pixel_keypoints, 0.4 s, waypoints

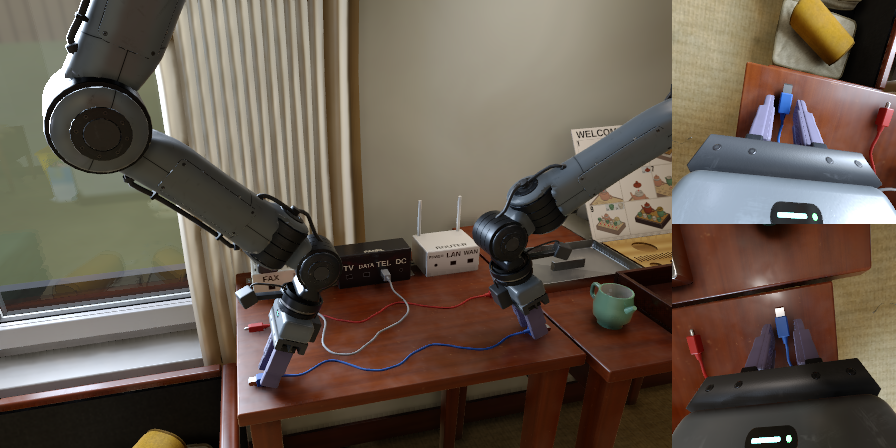R 361 185 875, 44 79 42, 22 36 -91, 29. L -109 243 784, -38 89 27, -22 -37 90, 29. Base. Camera 545, -4 -92 -39

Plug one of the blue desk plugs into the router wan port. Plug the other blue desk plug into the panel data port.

R677578503687639503703661503 L458630502432707502435735502 B500500500
